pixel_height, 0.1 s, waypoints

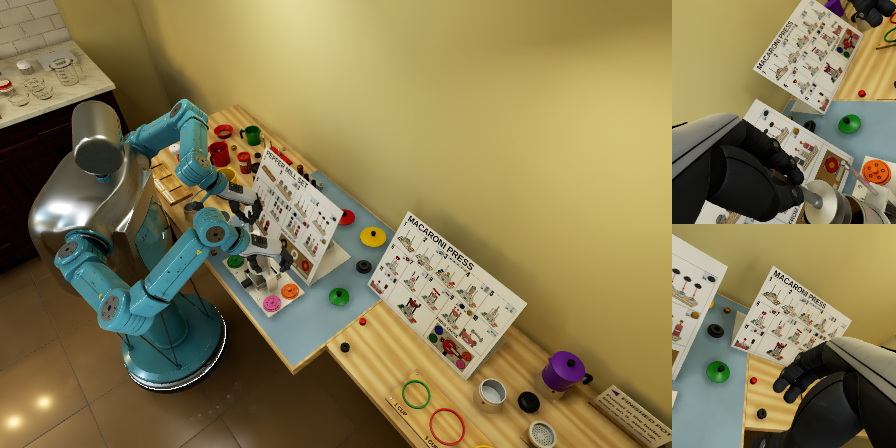R -171 875 633, 0 100 0, 99 0 17, 44, tips 15 17 124, 24 76 125, 6 76 125. L -257 899 822, 1 100 0, -98 1 -18, 0, tips 16 -41 124, 25 -55 125, 6 -56 125. Base. Camera 1199, 0 75 67, 100 0 0

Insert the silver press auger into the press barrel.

R269266324500500500499t500501500i500500500m500500500 L247221287500500501500t501486495i498507497m500508496 B500500500
